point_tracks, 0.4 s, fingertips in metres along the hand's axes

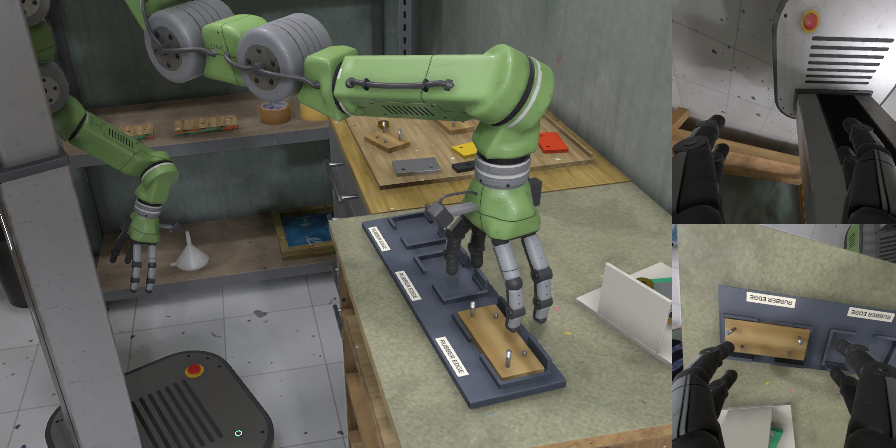R 192 77 877, 5 86 50, -41 -44 80, 112, tips 19 -63 147, 18 65 147, -18 63 147, -18 -65 147. L -476 112 1669, -31 91 27, 54 40 -74, 126, tips 18 74 147, 18 -74 147, -18 -74 147, -18 74 147. Base. Camera 1465, -5 -86 -50
0: (498.8, 199.7, 0.817)
1: (526.3, 315.6, 0.824)
2: (462.9, 260.3, 0.930)
3 thumb: (0.019, -0.063, 0.147)
4 index: (0.018, 0.065, 0.147)
5 middle: (-0.018, 0.063, 0.147)
6 ring: (-0.018, -0.065, 0.147)
10: (142.3, 224.4, 1.636)
11: (140.6, 286.2, 1.615)
12: (120.1, 257.6, 1.723)
13 thumb: (0.018, 0.074, 0.147)
14 index: (0.018, -0.074, 0.147)
15 middle: (-0.018, -0.074, 0.147)
16 ring: (-0.018, 0.074, 0.147)
base: (0.000, 0.000, 0.000)

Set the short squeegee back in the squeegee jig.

0: (466.4, 151.0, 0.917)
1: (504.1, 240.2, 0.954)
2: (423.4, 223.1, 1.002)
3 thumb: (0.019, -0.054, 0.147)
4 index: (0.018, 0.054, 0.147)
5 middle: (-0.018, 0.054, 0.147)
6 ring: (-0.018, -0.053, 0.147)
10: (142.3, 224.3, 1.637)
11: (140.6, 286.1, 1.615)
12: (120.1, 257.6, 1.724)
